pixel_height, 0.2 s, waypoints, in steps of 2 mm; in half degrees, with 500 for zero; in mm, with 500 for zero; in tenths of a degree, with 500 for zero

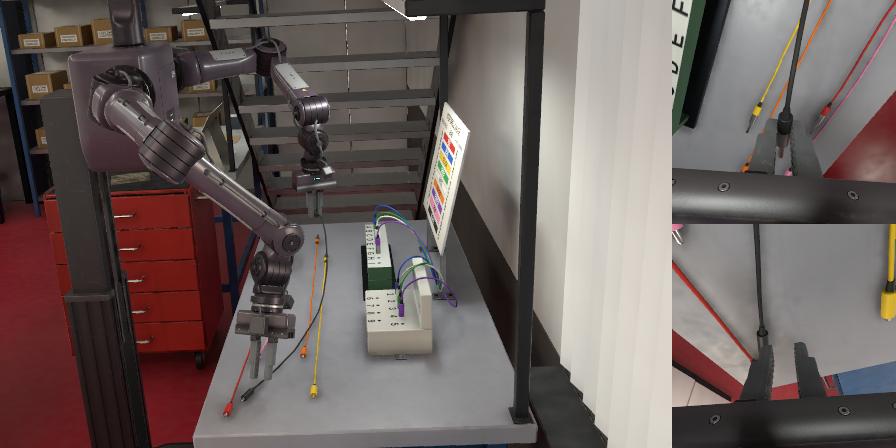R -184 733 1277, -13 90 -41, 95 0 -30, 19. L -86 597 1891, -4 99 11, -94 0 -34, 12. Base. Camera 1630, -2 32 95, 100 5 0

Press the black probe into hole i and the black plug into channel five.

R253381441500510500500 L314211516500500500488 B500500500
